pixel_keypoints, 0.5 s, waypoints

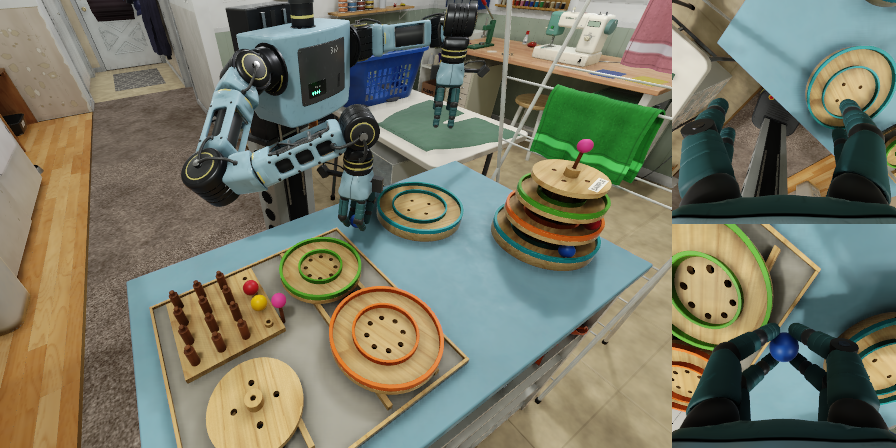R 48 -8 727, 3 77 64, 40 -59 70, 8, tips 19 -12 130, 19 12 130, -19 12 130, -19 -13 130. L 297 -307 886, 3 77 63, -23 62 -75, 112, tips 19 66 131, 19 -66 131, -19 -66 131, -19 66 131. Base. Camera 555, -3 -77 -63

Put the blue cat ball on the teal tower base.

R577411565571481560571473554t500503499i500496498m500496498r500504498 L614265501606348501605322501 B500500500
